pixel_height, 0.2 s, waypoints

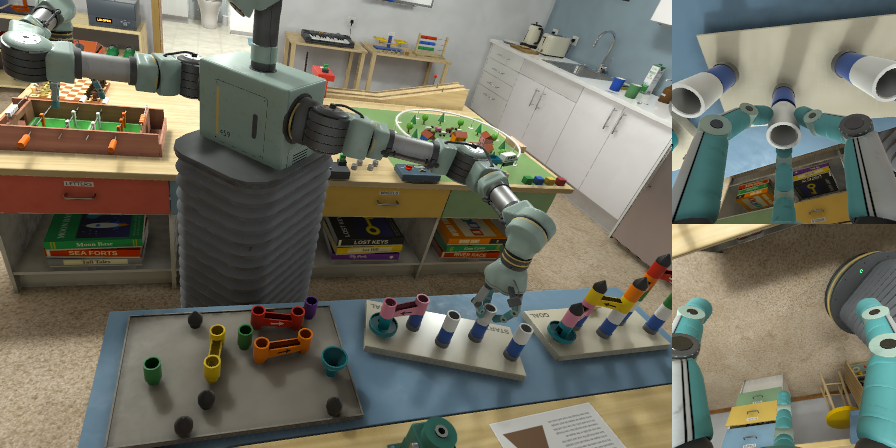R -709 528 1275, 0 100 0, 86 0 -51, 142, tips 0 -82 147, 71 41 147, -71 41 147. L 482 664 722, 0 100 -1, -94 0 -34, 25, tips 0 20 145, 18 -10 145, -18 -10 145. Base. Camera 777, 10 55 83, 98 -17 0

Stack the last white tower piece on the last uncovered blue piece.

R069094248500500500500 L483317092500500500485t500481491i476513485m524513486 B500500500
